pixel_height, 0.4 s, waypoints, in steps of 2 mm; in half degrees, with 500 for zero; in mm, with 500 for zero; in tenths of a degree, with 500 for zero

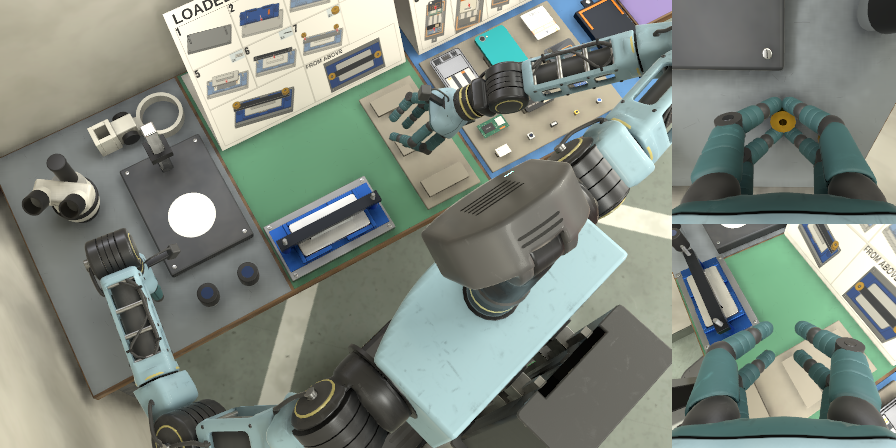R 132 1238 626, -71 71 1, 1 0 100, 22, tips 18 -19 131, 19 19 131, -19 19 131, -19 -19 131. L -337 1335 347, 0 100 0, 49 0 -87, 0, tips 19 5 132, 19 -10 131, -19 -8 131, -19 8 131. Base. Camera 2151, 1 94 34, 100 -1 0

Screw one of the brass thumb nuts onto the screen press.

R402129456500500500501t500500500i500500500m500501500r500500500 Lt500494497i500508497m500509497r500490497 B500500500
